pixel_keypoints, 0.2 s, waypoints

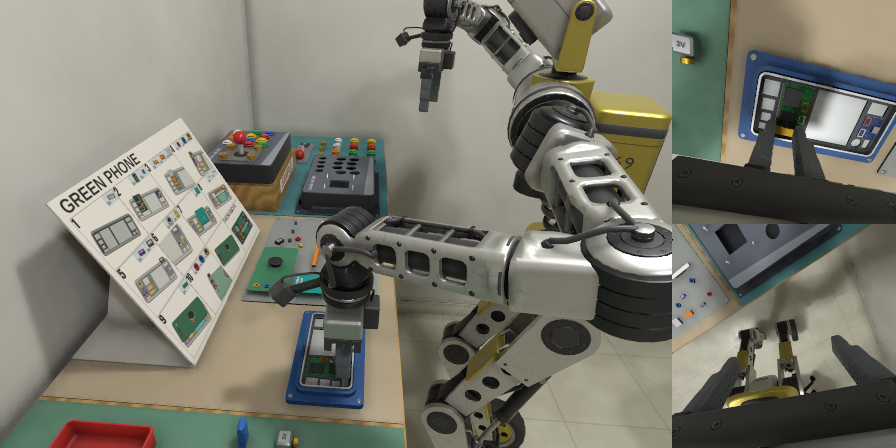R 223 -294 1034, -2 88 47, 37 -43 82, 110. L 11 199 624, -2 88 47, 8 -47 88, 21. Base. Camera 496, 2 -88 -47

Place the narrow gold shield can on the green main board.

R598236500 L509607505507694497506718512 B500500500
